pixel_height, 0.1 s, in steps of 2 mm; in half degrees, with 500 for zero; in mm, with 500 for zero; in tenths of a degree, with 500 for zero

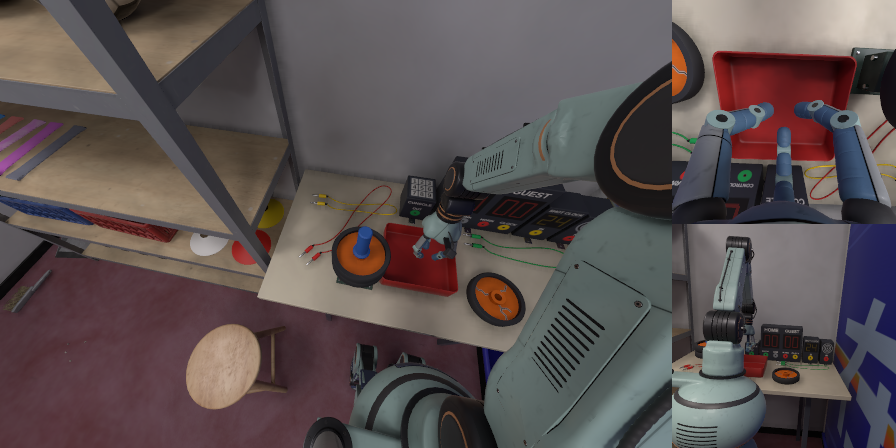R 266 599 266, -3 98 -20, -78 10 61, 29, tips 0 -22 146, 20 11 146, -19 11 147. Base. Camera 1506, 0 86 52, 100 0 0

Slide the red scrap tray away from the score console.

R424256443499503500501t500500500i500500500m499500500 B500500500
